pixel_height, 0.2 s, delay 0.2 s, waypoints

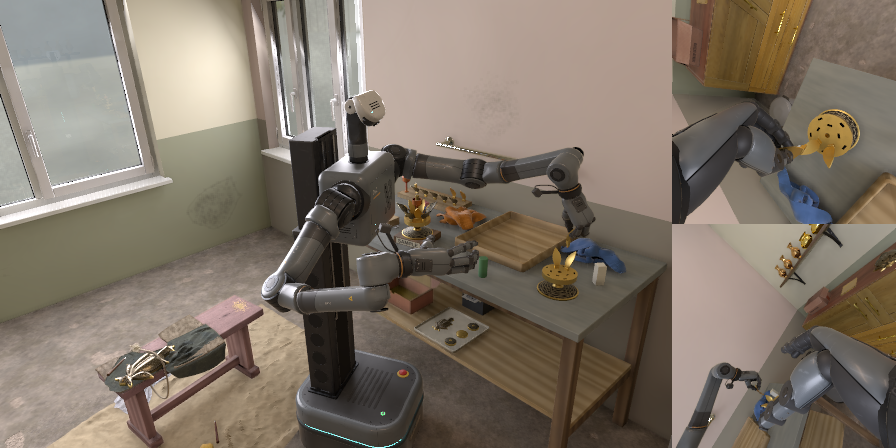R 245 568 1110, 60 6 80, 80 2 -60, 96, tips 17 -10 123, 28 100 125, 6 105 125, -18 104 121. L 686 710 1425, 16 82 54, -41 -45 80, 0, tips 17 -41 122, 24 -55 124, 6 -53 123, -14 -43 56. Base. Camera 933, -3 41 91, 100 7 0

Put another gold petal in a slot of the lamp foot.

R451243366500500500500t500499499i501504499r500500500 L573250160498499499500t503480491i499512495m500509495r500500500 B500500500
